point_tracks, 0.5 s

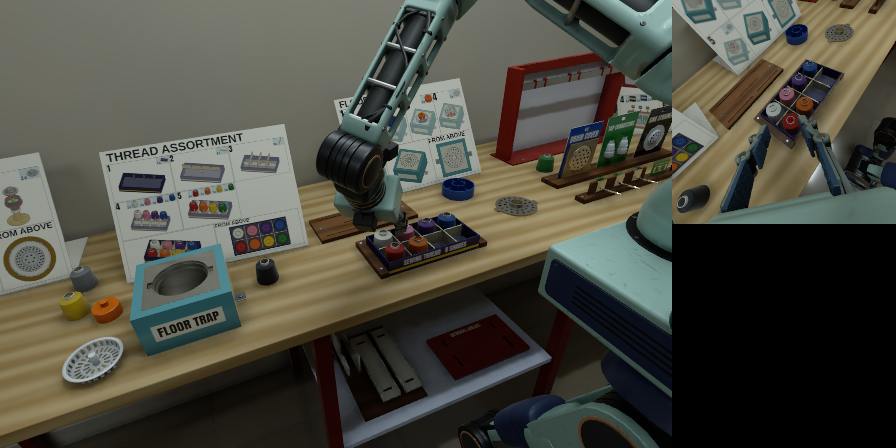R 94 2 758, 27 29 92, 94 11 -32, 50. Base. Camera 1339, -8 -85 -52
0: (371.8, 203.0, 0.648)
1: (365.8, 221.9, 0.769)
2: (401.1, 225.9, 0.747)
base: (0.000, 0.000, 0.000)

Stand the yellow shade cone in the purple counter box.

0: (371.4, 203.2, 0.649)
1: (365.6, 222.0, 0.770)
2: (400.9, 226.1, 0.747)
base: (-0.022, 0.080, 0.000)
